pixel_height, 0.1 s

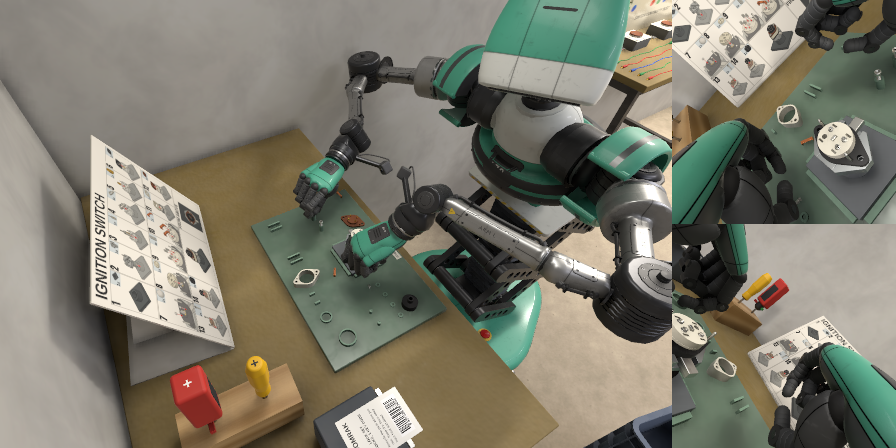R -59 654 612, -45 79 -41, -30 -57 -76, 2, tips 17 34 106, 18 60 108, 6 43 74, -9 40 66, -22 39 59. L 65 679 496, 0 100 1, 98 0 18, 1, tips 17 -36 106, 18 -59 108, 7 -44 74, -10 -40 66, -21 -39 60. Base. Camera 745, 0 74 67, 100 0 0

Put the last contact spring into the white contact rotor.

R308216091500500500501t500500500i500500500m500500501r500500500l500500500 L367273056486501497499t500500500i500500500m500500500r500500500l500500500
